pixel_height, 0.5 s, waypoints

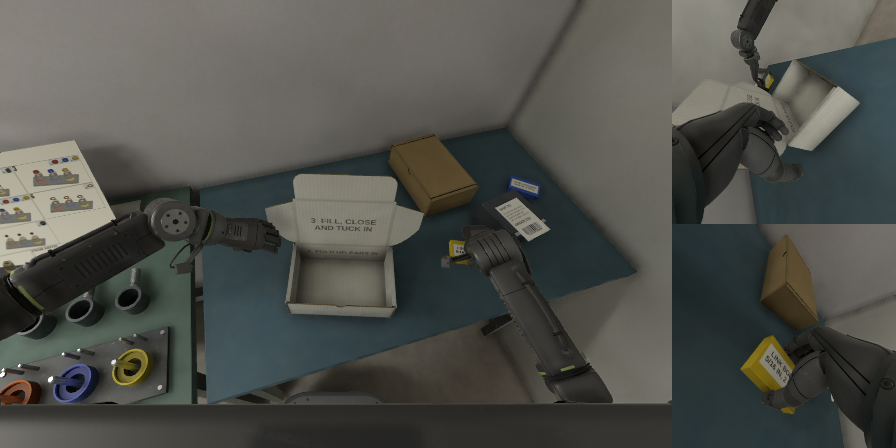R 324 640 348, 26 97 -1, 11 -2 99, 51, tips 13 6 105, 17 70 105, 3 70 105, -10 70 102, -23 66 92. L -163 571 317, 11 96 27, -99 10 4, 44, tips 13 -11 104, 18 -67 105, 3 -67 105, -10 -68 102, -23 -69 92. Base. Head 0 56. Camera 704, 0 83 56, 100 0 0

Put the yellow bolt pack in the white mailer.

R430255148501434500485t500516499i500492499m500495500r500499500l500500500 L260248133500500500501t501500500m500500500r500500500l500500500 B500500500
